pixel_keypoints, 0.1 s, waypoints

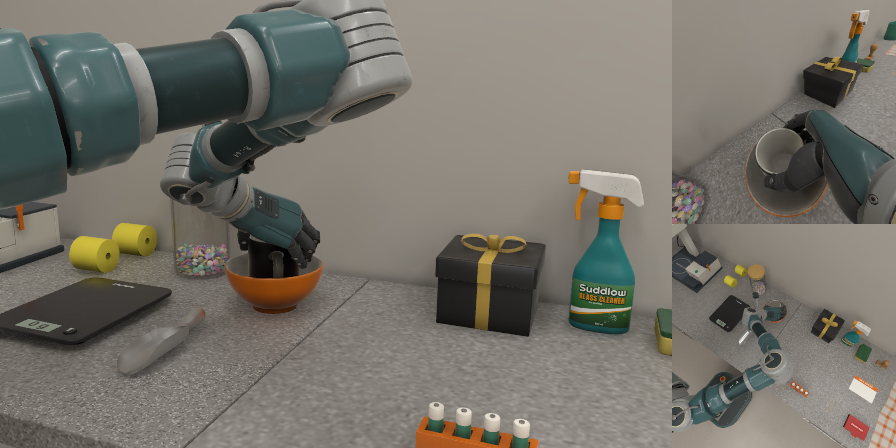R -95 31 989, -11 56 82, 99 0 13, 71, tips 16 5 125, 21 91 125, 4 92 125, -13 87 122, -27 89 109. Camera 364, 1 -97 -24

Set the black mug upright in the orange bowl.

R440459501417530503457530499t500511500i500494500m500496500r500499500l500500500
